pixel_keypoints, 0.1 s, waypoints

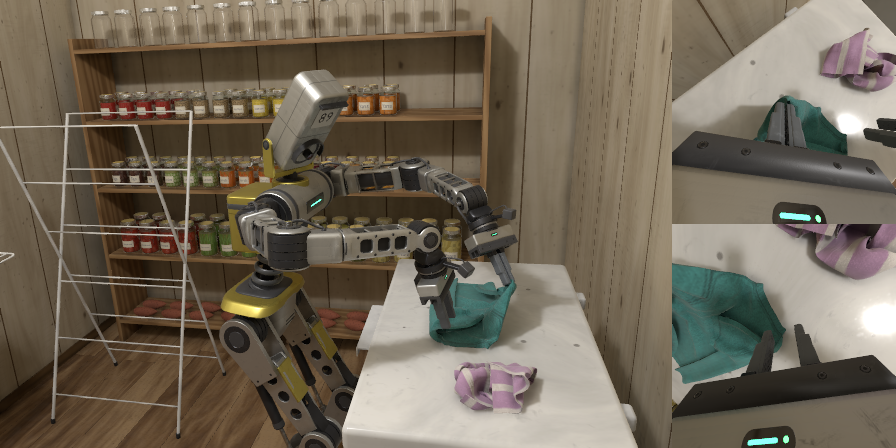R 250 210 1292, 32 88 35, -42 46 -78, 30. L 402 130 1357, 34 91 -25, -90 23 -38, 2. Base. Camera 1535, -4 -95 -30

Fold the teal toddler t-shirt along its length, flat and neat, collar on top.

R598570530618625528617643525 L651517504670588503675585502 B500500500
